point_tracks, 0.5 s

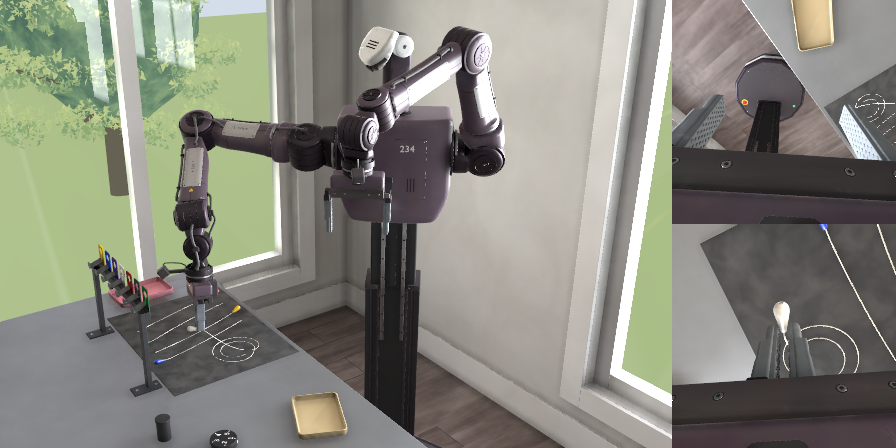R -343 254 1906, -2 97 23, -33 -22 92, 8. L 46 7 1622, 1 93 37, -99 -4 10, 110. Camera 1049, 0 -93 -37
0: (197.9, 278.4, 1.878)
1: (200.0, 325.8, 1.893)
2: (198.1, 322.1, 1.918)
10: (356.8, 172.7, 1.578)
11: (326.4, 224.9, 1.629)
12: (386.8, 227.1, 1.616)

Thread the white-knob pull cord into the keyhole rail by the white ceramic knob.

0: (181.9, 239.8, 1.898)
1: (180.3, 286.6, 1.917)
2: (176.7, 282.8, 1.939)
10: (356.7, 172.8, 1.578)
11: (326.3, 225.0, 1.629)
12: (386.7, 227.3, 1.615)
